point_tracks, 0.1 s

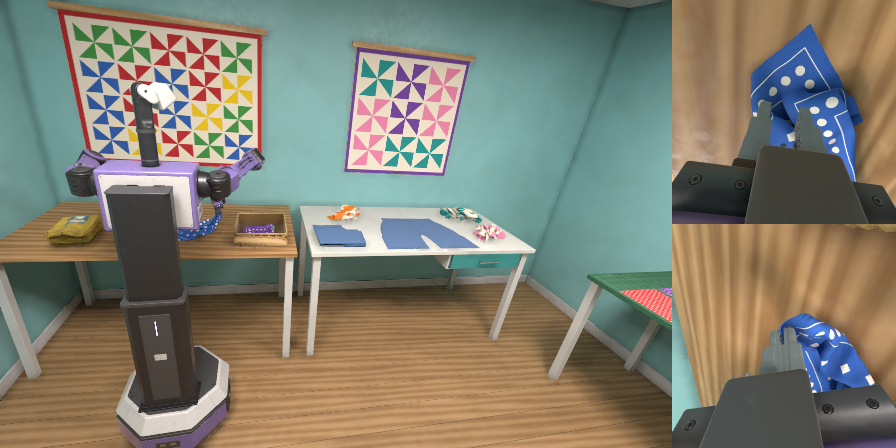R -711 -79 1946, -22 58 79, 44 78 -45, 2. L -927 16 1794, -13 90 42, -14 -44 89, 27. Base. Camera 881, 9 -91 -39
0: (215.4, 197.1, 1.852)
1: (216.4, 208.5, 1.951)
2: (217.3, 211.3, 1.941)
10: (165.8, 206.0, 1.744)
11: (169.2, 224.0, 1.815)
12: (166.4, 227.8, 1.773)
base: (0.000, 0.000, 0.000)

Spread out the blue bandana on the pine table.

0: (215.4, 197.1, 1.852)
1: (216.4, 208.6, 1.951)
2: (217.3, 211.2, 1.941)
10: (166.1, 208.3, 1.748)
11: (169.7, 226.2, 1.820)
12: (167.1, 230.0, 1.778)
